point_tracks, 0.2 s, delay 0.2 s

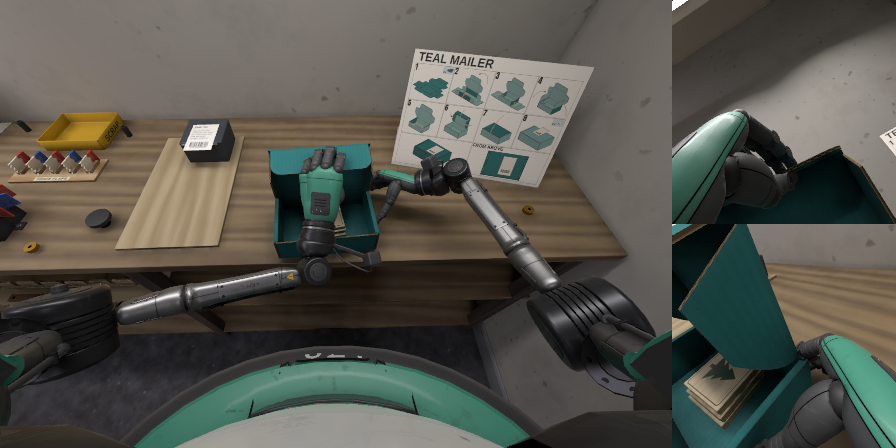R 74 -52 679, -67 66 33, -47 -72 50, 96, tips 16 -10 123, 21 106 124, 4 106 125, -13 107 122, -28 104 102. L 5 -126 533, 16 -70 70, 1 71 71, 0, tips 15 -40 124, 21 -53 125, 4 -55 126, -13 -55 122, -27 -51 109. Base. Head -1 55. Camera 1438, 0 -57 -82
0: (400.0, 168.1, 0.640)
1: (377.0, 219.1, 0.649)
2: (352.8, 187.6, 0.708)
3: (0.016, -0.010, 0.123)
4: (0.021, 0.106, 0.124)
5: (0.004, 0.106, 0.125)
6: (-0.013, 0.107, 0.122)
7: (-0.028, 0.104, 0.102)
10: (326.4, 197.8, 0.449)
11: (337.6, 164.1, 0.540)
12: (337.6, 155.3, 0.526)
13: (0.015, -0.040, 0.124)
14: (0.021, -0.053, 0.125)
15: (0.004, -0.055, 0.126)
16: (-0.013, -0.055, 0.122)
17: (-0.027, -0.051, 0.109)
base: (0.000, 0.000, 0.000)
head: (-0.020, 0.955)

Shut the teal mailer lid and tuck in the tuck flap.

0: (399.5, 168.1, 0.641)
1: (376.5, 218.9, 0.651)
2: (352.5, 187.4, 0.709)
3: (0.017, -0.007, 0.123)
4: (0.021, 0.105, 0.125)
5: (0.004, 0.107, 0.125)
6: (-0.012, 0.107, 0.122)
7: (-0.028, 0.105, 0.102)
10: (325.7, 207.3, 0.477)
11: (336.7, 170.3, 0.562)
12: (336.7, 162.3, 0.547)
13: (0.018, -0.064, 0.112)
14: (0.020, -0.041, 0.119)
15: (0.005, -0.043, 0.121)
16: (-0.012, -0.051, 0.120)
17: (-0.027, -0.049, 0.109)
